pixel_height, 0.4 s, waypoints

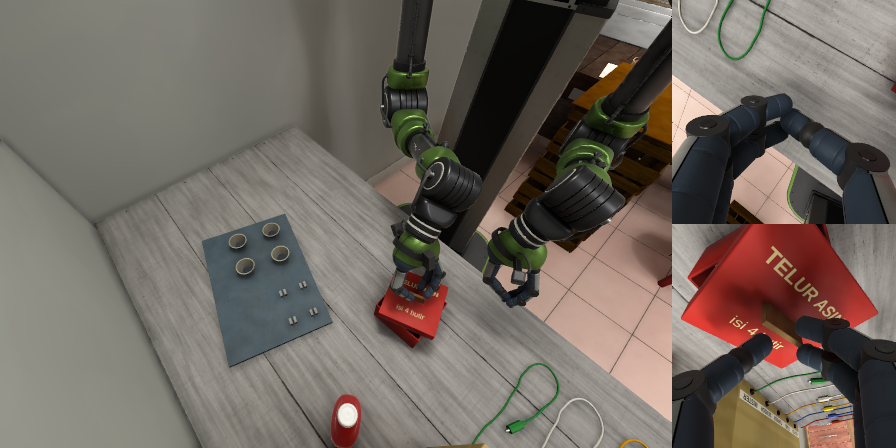R 165 586 264, 17 94 -30, 90 -3 43, 16, tips 0 -17 145, 12 17 146, -12 16 146. L 340 568 247, 19 91 -36, -86 33 39, 0, tips 0 6 145, 12 -3 146, -12 -3 146. Base. Camera 702, 0 80 60, 100 0 0

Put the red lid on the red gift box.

R416291118505478502499t500500500i500499500m500500500 L509295135500500500501t500498499i500502499m500501499 B500500500
